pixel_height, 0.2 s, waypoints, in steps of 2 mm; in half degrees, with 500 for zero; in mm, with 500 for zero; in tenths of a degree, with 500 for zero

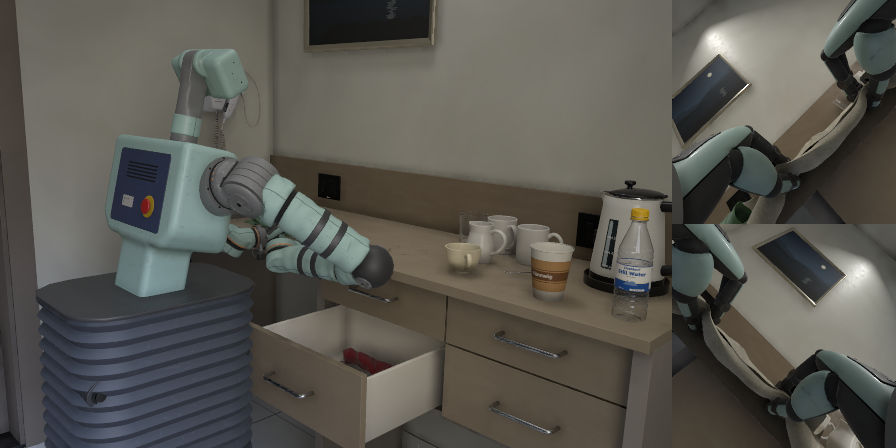R -8 412 1665, 51 60 62, 39 -80 46, 0, tips 12 30 106, 18 42 106, 2 44 107. L -96 411 1757, 65 60 46, -48 80 -35, 0, tips 13 -32 105, 18 -43 106, 4 -44 106. Base. Camera 1259, 0 20 98, 100 -2 0

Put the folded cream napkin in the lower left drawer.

R329250424498500502501t502518493i498489495m501493496 L299242424498500501500t501485494i499511496m500508496 B500500500
